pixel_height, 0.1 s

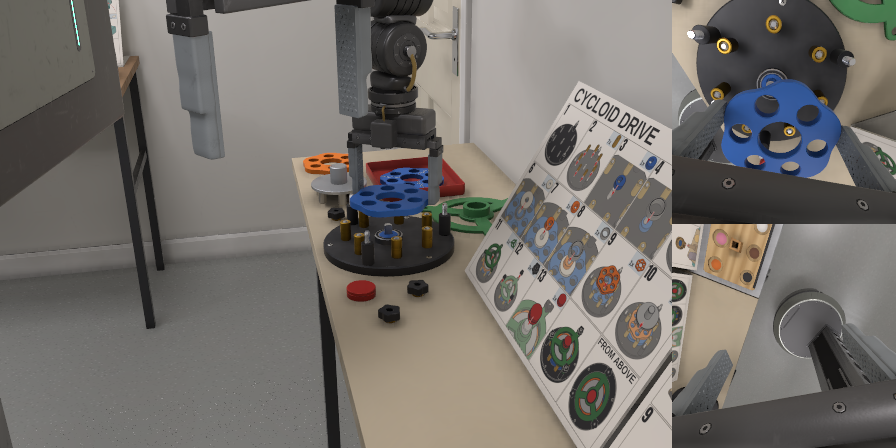R -39 133 505, 0 100 0, -74 0 -68, 110. L 67 409 1100, 0 100 -1, 89 0 -45, 108. Base. Camera 511, -2 38 92, 100 5 0

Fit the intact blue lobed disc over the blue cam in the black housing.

R285115377 L391196081500495500490 B500500500
